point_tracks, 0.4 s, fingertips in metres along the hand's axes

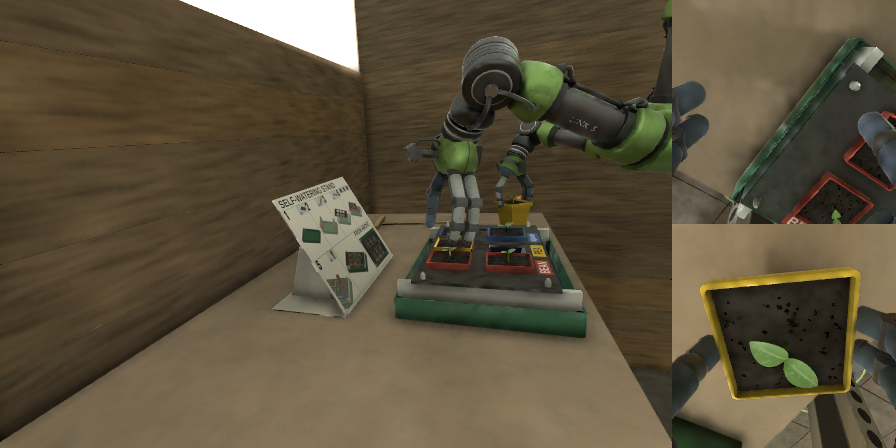R 598 -77 1251, 9 97 22, 96 -15 26, 80, tips 0 -48 145, 12 49 146, -12 49 147. L 178 4 607, -8 98 20, -14 -21 97, 97, tips 0 58 146, 12 -57 146, -12 -57 147. Base. Camera 356, -9 -97 -22
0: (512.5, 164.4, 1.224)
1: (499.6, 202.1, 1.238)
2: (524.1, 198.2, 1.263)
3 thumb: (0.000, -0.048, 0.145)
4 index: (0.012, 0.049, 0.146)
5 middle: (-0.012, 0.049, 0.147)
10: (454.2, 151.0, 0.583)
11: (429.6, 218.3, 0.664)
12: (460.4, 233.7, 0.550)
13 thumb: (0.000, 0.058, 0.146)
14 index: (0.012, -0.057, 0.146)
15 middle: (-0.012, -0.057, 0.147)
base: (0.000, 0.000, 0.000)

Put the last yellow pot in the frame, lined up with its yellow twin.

0: (512.4, 152.5, 1.144)
1: (502.4, 192.9, 1.153)
2: (521.1, 189.0, 1.188)
3 thumb: (0.000, -0.035, 0.145)
4 index: (0.012, 0.038, 0.146)
5 middle: (-0.012, 0.038, 0.146)
10: (454.2, 151.0, 0.583)
11: (429.6, 218.3, 0.664)
12: (460.5, 233.8, 0.550)
13 thumb: (0.000, 0.057, 0.146)
14 index: (0.012, -0.057, 0.147)
